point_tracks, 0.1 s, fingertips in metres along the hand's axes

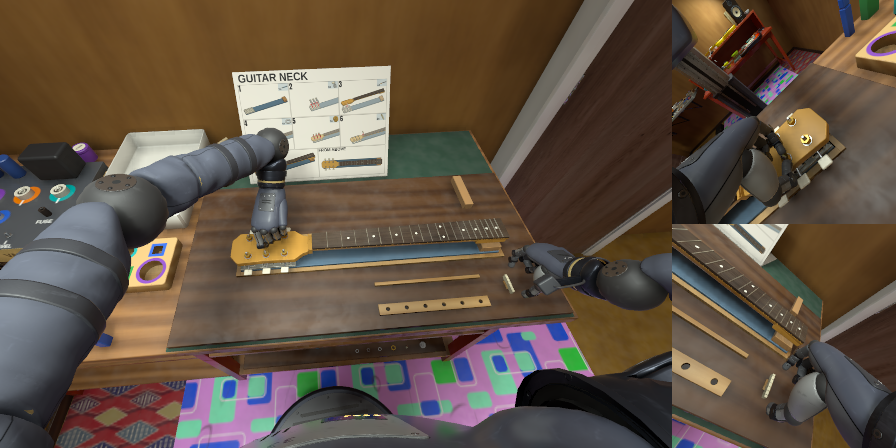R 407 118 638, 0 59 81, -7 -81 58, 36, tips 15 11 125, 15 82 126, 6 43 74, -10 40 66, -22 39 60. L -161 36 697, 0 61 79, 9 -79 61, 3, tips 21 -33 107, 18 -57 109, 7 -45 62, -10 -42 56, -22 -42 51. Base. Head -9 54. Camera 1492, 0 -59 -81
0: (551.7, 248.7, 0.540)
1: (524.4, 288.5, 0.621)
2: (513.3, 265.2, 0.654)
3 thumb: (0.015, 0.011, 0.125)
4 index: (0.015, 0.082, 0.126)
5 middle: (0.006, 0.043, 0.074)
6 ring: (-0.010, 0.040, 0.066)
7 little: (-0.022, 0.039, 0.060)
10: (258.1, 205.2, 0.602)
11: (269.5, 234.0, 0.704)
12: (267.3, 241.7, 0.690)
13 thumb: (0.021, -0.033, 0.107)
14 index: (0.018, -0.057, 0.109)
15 middle: (0.007, -0.045, 0.062)
16 ring: (-0.010, -0.042, 0.056)
17 little: (-0.022, -0.042, 0.051)
base: (0.000, 0.000, 0.000)
head: (-0.157, 0.943)

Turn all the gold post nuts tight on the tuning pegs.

0: (551.5, 248.6, 0.540)
1: (524.3, 288.5, 0.621)
2: (513.0, 265.1, 0.654)
6 ring: (-0.010, 0.040, 0.067)
7 little: (-0.021, 0.040, 0.060)
10: (257.7, 205.3, 0.603)
11: (269.3, 233.2, 0.706)
12: (266.7, 242.7, 0.690)
13 thumb: (0.021, -0.029, 0.107)
14 index: (0.017, -0.061, 0.109)
16 ring: (-0.010, -0.041, 0.056)
17 little: (-0.021, -0.042, 0.051)
